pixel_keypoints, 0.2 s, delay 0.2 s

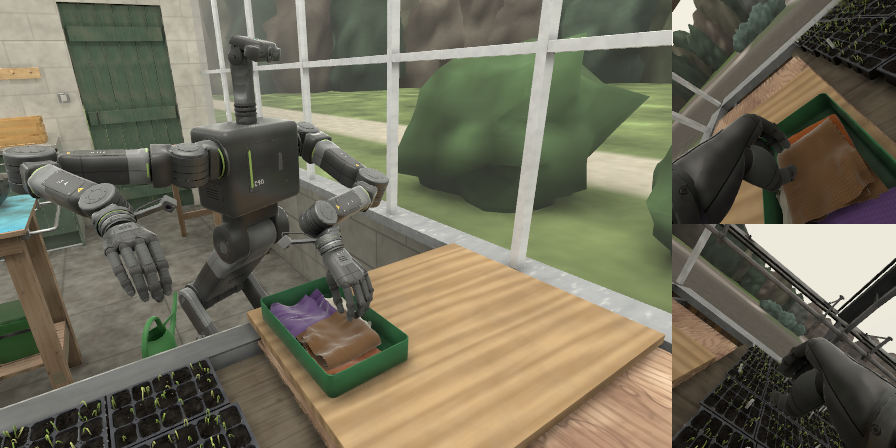R -284 108 644, 41 91 -12, 49 -33 -81, 30, tips 15 24 124, 21 69 126, 4 69 126, -12 70 122, -27 72 109. L 22 197 903, 10 96 27, -56 -18 81, 27, tips 15 -28 124, 21 -69 126, 4 -69 125, -13 -68 121, -28 -70 109. Base. Camera 1379, -4 -93 -36

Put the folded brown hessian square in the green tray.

R299498500323602497327595503t500500500i500500500m500500500r500500500l500500500 L524563466522634464534644469t500502500i500502500m500502500r500500500l500500500 B500500500
